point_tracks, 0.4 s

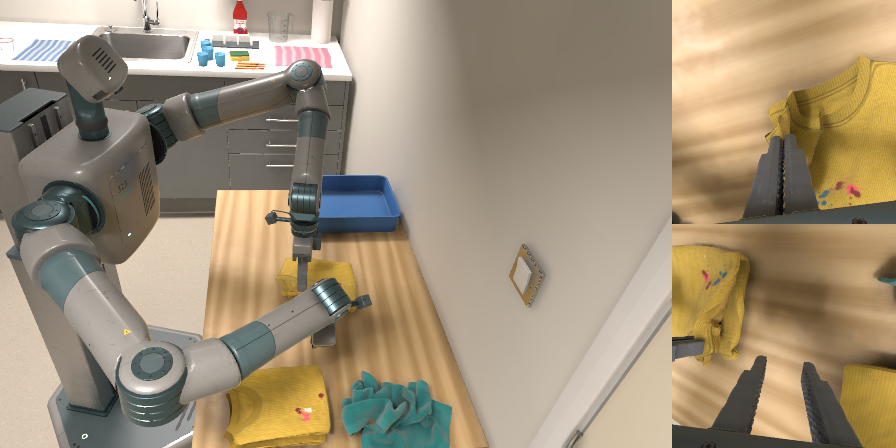R -49 253 1176, -14 41 90, 8 91 -40, 39. L -91 165 1321, -6 87 48, 0 -48 88, 3. Base. Camera 1798, 8 -79 -61
0: (319.7, 317.0, 1.068)
1: (313.5, 316.7, 1.188)
2: (315.0, 341.5, 1.164)
10: (302.3, 246.4, 1.263)
11: (301.3, 282.0, 1.331)
12: (300.8, 287.2, 1.311)
base: (0.000, 0.000, 0.000)

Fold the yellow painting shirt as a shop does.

0: (319.7, 317.0, 1.068)
1: (313.5, 316.7, 1.188)
2: (315.0, 341.6, 1.164)
10: (309.6, 229.0, 1.276)
11: (309.5, 267.4, 1.335)
12: (307.7, 271.0, 1.318)
